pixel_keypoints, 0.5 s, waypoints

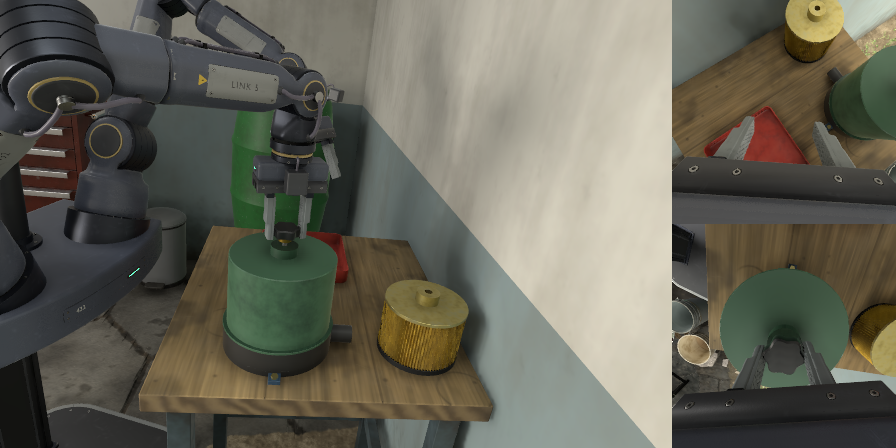R -83 11 746, -12 92 38, 94 -3 35, 44. L -25 -102 955, 31 95 8, -57 25 -78, 70. Base. Camera 526, 12 -92 -38

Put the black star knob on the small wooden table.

R454362472431472475465473471 L470345500 B500500500
